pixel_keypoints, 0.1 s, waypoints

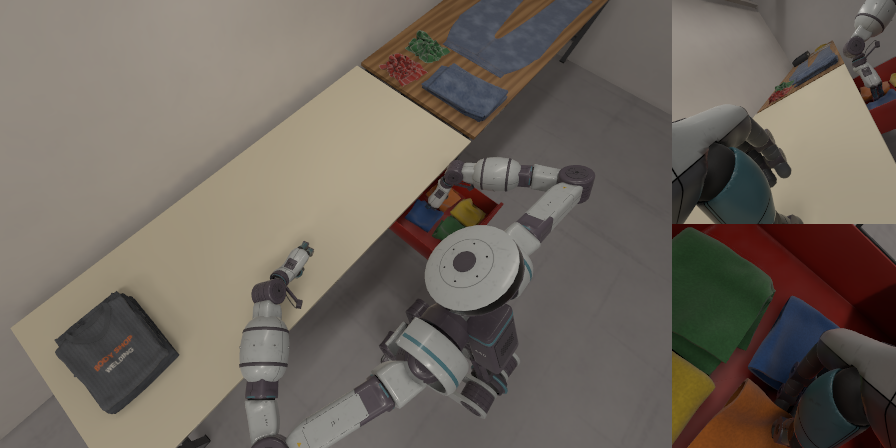R 510 -109 1746, 17 10 98, -66 75 4, 2, tips 21 48 152, 30 71 154, 6 70 153. L -119 142 1304, 13 9 99, -39 92 -3, 44, tips 21 -25 153, 30 -90 154, 6 -90 154. Base. Camera 2178, 2 -43 -90

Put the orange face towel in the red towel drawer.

R601460500601462500596470500t500494501i500504500m500506501 L460555500464568499471540500t500500500i500500500m500500500 B501500500
